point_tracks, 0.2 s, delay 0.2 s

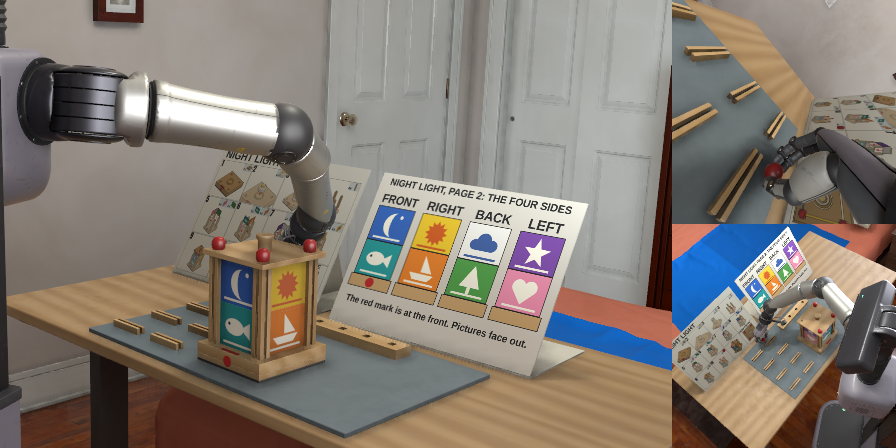R -114 137 1792, -4 98 19, -67 -17 73, 15, tips 13 24 104, 20 51 105, 5 51 105, -8 34 51. Base. Camera 526, 4 -98 -20
0: (275.1, 233.5, 1.768)
1: (279.4, 298.5, 1.779)
2: (267.9, 294.4, 1.804)
3: (0.013, 0.024, 0.104)
4: (0.020, 0.051, 0.105)
5: (0.005, 0.051, 0.105)
6: (-0.008, 0.034, 0.051)
base: (0.000, 0.000, 0.000)

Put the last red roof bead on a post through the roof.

0: (274.9, 189.3, 1.724)
1: (276.8, 255.5, 1.740)
2: (270.0, 253.4, 1.755)
3: (0.014, 0.031, 0.103)
4: (0.020, 0.048, 0.104)
5: (0.005, 0.046, 0.103)
6: (-0.008, 0.034, 0.049)
